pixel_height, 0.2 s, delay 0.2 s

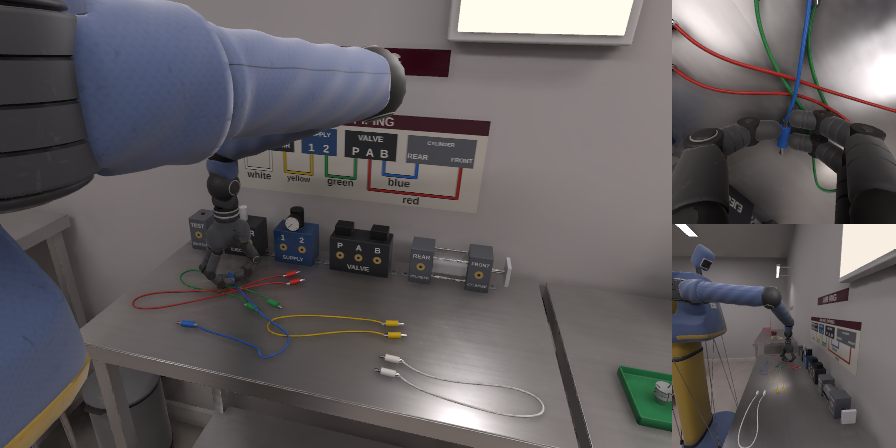R -260 635 990, 0 100 -2, -81 -1 -58, 7, tips 0 -15 157, 15 15 159, -15 15 159. Base. Camera 636, 1 43 90, 100 -1 0

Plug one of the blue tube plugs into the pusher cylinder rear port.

R232278006500500500493t500504498i500495498m500494498 B500500500
